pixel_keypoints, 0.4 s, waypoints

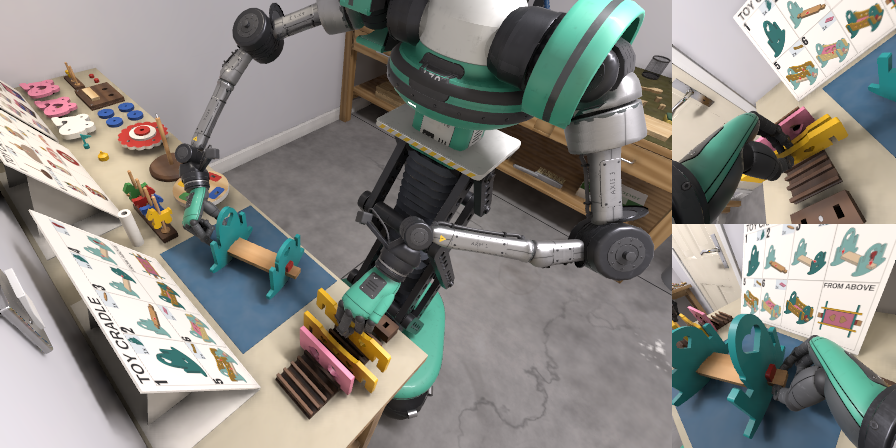R -275 39 918, 60 74 31, -44 63 -64, 11, tips 15 29 124, 16 65 125, 7 44 63, -9 41 57, -21 41 51. L 30 193 735, -13 74 66, 70 -40 59, 4, tips 15 -37 124, 24 -56 126, 6 -57 125, -10 -41 57, -22 -41 51. Base. Camera 747, 6 -69 -72

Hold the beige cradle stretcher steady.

R351466500389518496383526504t501510497i501490497m500501499r499502499l500501500 L501542428493604435487614437t501488496i498506498m499505498r499499499l501501501 B500500501
